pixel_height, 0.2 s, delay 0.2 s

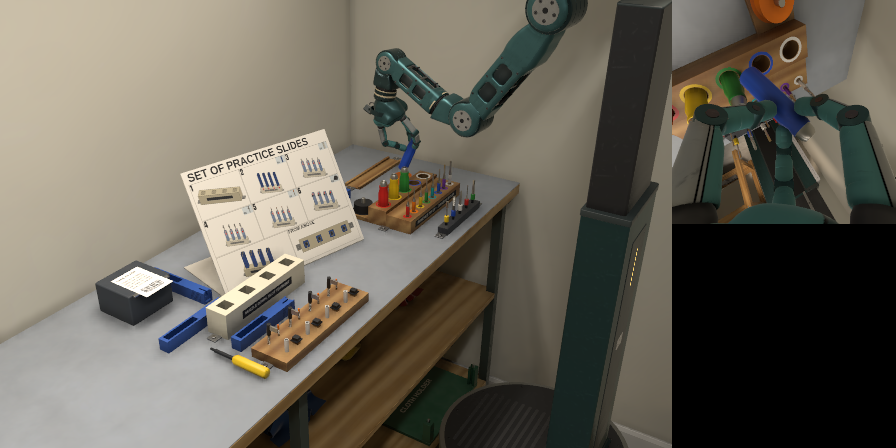R 190 752 1923, 49 86 10, 85 -50 13, 24, tips 0 -17 148, 18 11 151, -19 11 151. Base. Camera 922, -1 46 89, 100 2 0

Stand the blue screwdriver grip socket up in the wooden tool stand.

R409153138499507492485t500501499i484493493m516493493 B500500500
